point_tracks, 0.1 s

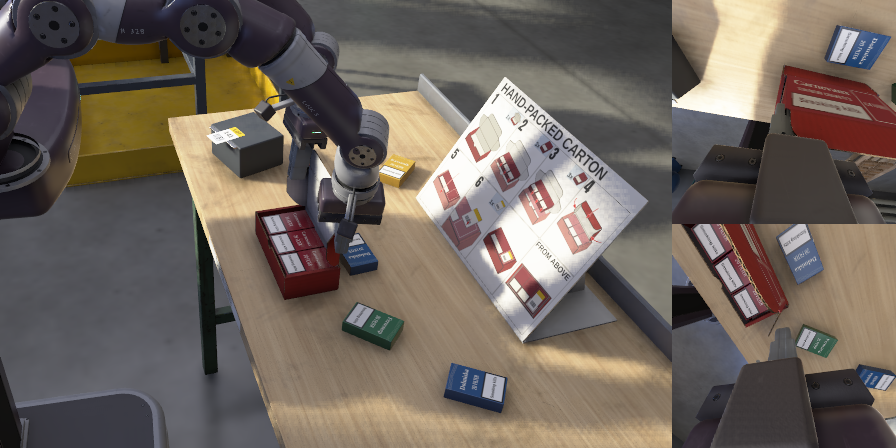R 9 29 1154, -14 65 74, 99 5 14, 0. L -71 -96 1304, -19 81 56, 36 59 -72, 1. Base. Camera 858, 7 -79 -61
0: (352.2, 189.9, 1.065)
1: (334.5, 241.0, 1.152)
2: (346.8, 241.6, 1.155)
10: (307.2, 111.1, 1.237)
11: (298.0, 173.2, 1.297)
12: (294.3, 167.1, 1.312)
base: (0.000, 0.000, 0.000)

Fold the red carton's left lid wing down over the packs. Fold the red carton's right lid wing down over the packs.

0: (341.8, 187.2, 1.076)
1: (325.5, 237.9, 1.164)
2: (337.7, 238.2, 1.167)
10: (306.5, 113.0, 1.239)
11: (297.3, 174.9, 1.299)
12: (293.7, 168.9, 1.314)
